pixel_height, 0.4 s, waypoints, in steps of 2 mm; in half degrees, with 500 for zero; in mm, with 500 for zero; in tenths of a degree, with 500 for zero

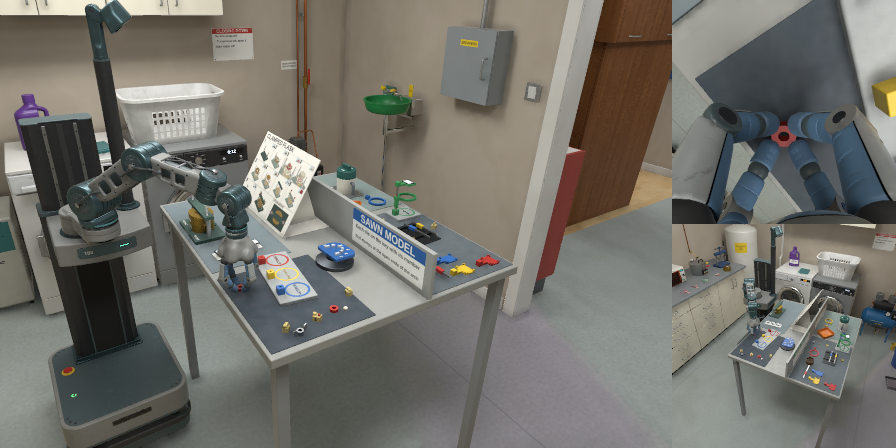R -256 766 1169, 0 100 0, 73 0 -68, 20, tips 0 -19 157, 18 0 158, 0 20 158, -19 0 158. Base. Camera 1667, 1 44 90, 100 -3 0

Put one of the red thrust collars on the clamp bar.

R239283450500500500484t500504500i499500499m500496499r502500499 B500500500
